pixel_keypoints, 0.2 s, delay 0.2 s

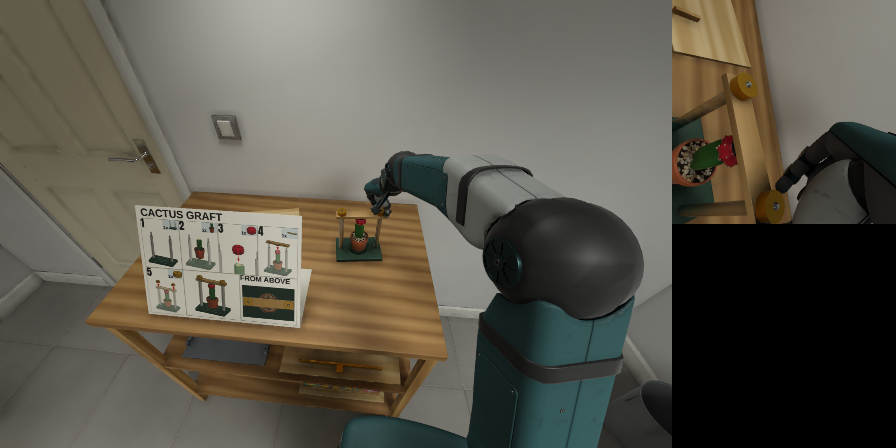R 132 -43 768, 30 60 74, -51 -56 65, 19, tips 15 23 124, 16 71 126, 7 44 74. Base. Head 14 43. Camera 674, 0 -73 -68

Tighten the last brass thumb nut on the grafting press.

R536433500546479508542474492t501509500i500492500m500500500 B500500500
